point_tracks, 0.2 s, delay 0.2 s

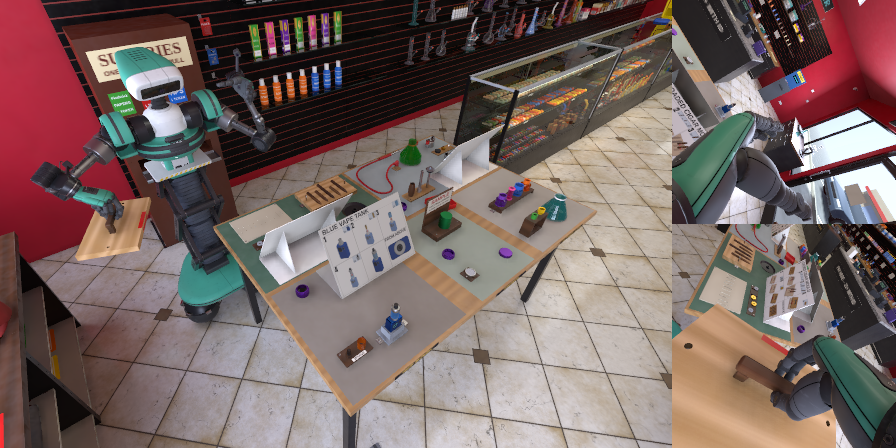R -782 -30 1217, 2 76 65, 97 -18 18, 15, tips 15 31 124, 24 60 126, 6 61 125, -10 43 56, -22 42 51. L -379 -502 1294, -28 52 -81, -94 -32 12, 96, tips 15 12 123, 21 -106 124, 4 -106 125, -13 -107 122, -28 -104 102. Base. Camera 1136, -2 -76 -65
0: (95.3, 186.1, 1.139)
1: (106.0, 215.4, 1.214)
2: (116.7, 213.6, 1.220)
3: (0.015, 0.031, 0.124)
4: (0.024, 0.060, 0.126)
5: (0.006, 0.061, 0.125)
6: (-0.010, 0.043, 0.056)
7: (-0.022, 0.042, 0.051)
10: (248.6, 81.9, 1.391)
11: (219.1, 83.9, 1.301)
12: (247.3, 92.2, 1.287)
13: (0.015, 0.012, 0.123)
14: (0.021, -0.106, 0.124)
15: (0.004, -0.106, 0.125)
16: (-0.013, -0.107, 0.122)
17: (-0.028, -0.104, 0.102)
base: (0.000, 0.000, 0.000)

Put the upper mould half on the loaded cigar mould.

0: (95.8, 184.7, 1.139)
1: (108.6, 213.8, 1.215)
2: (114.9, 212.8, 1.219)
3: (0.018, 0.053, 0.117)
4: (0.022, 0.048, 0.121)
5: (0.005, 0.051, 0.121)
7: (-0.021, 0.041, 0.051)
10: (249.4, 81.7, 1.394)
11: (219.9, 83.5, 1.304)
12: (248.0, 91.9, 1.289)
base: (-0.001, 0.053, -0.002)
